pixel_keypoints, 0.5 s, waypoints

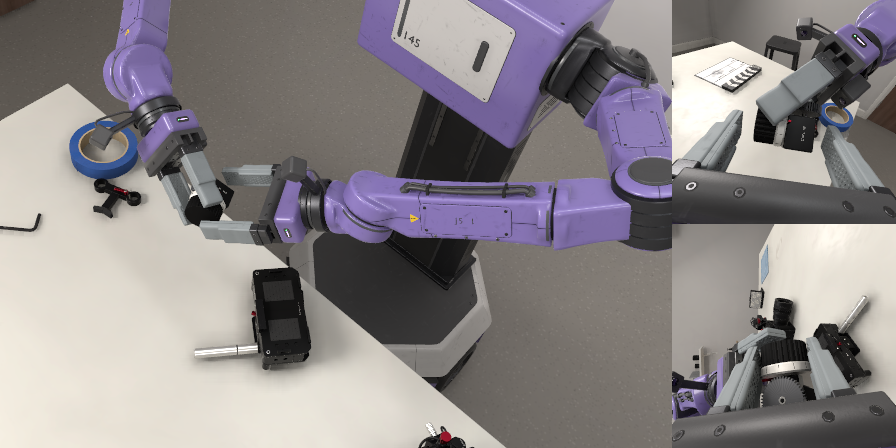R -183 -24 1077, 44 88 -15, -57 41 72, 49. L -154 -29 1083, -95 -3 30, 22 -77 60, 86. Camera 1840, 14 -59 -79

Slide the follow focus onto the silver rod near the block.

R328356500375457503355484497 L464469503389439491374494514
